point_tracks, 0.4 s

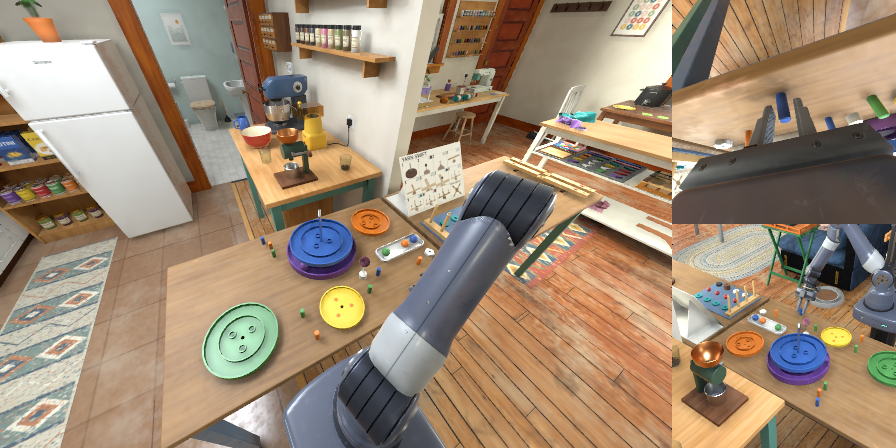R 293 231 816, -23 35 91, -89 31 -35, 29. Base. Head -30 42. Camera 749, 0 -74 -67
0: (436.6, 282.9, 0.707)
1: (420.4, 283.8, 0.825)
2: (410.2, 289.2, 0.808)
base: (0.000, 0.000, 0.000)
head: (-0.516, 0.734)

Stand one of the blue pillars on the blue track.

0: (436.7, 282.7, 0.707)
1: (417.5, 285.2, 0.819)
2: (413.3, 287.4, 0.812)
